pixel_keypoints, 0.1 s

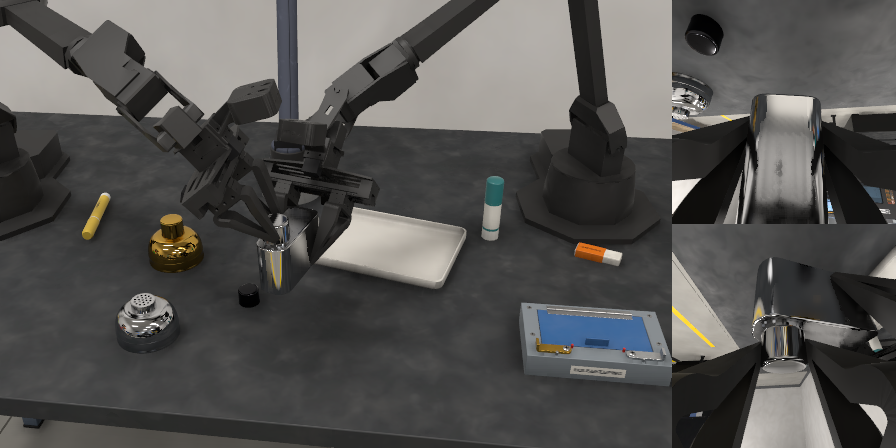R -70 1 853, 66 67 34, 9 -52 85, 31. L -47 32 926, -28 93 -22, 91 19 -36, 39. Camera 602, -2 -86 -52

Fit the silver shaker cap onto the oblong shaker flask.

R363392501435519503442487498 L490405499482545500442532498
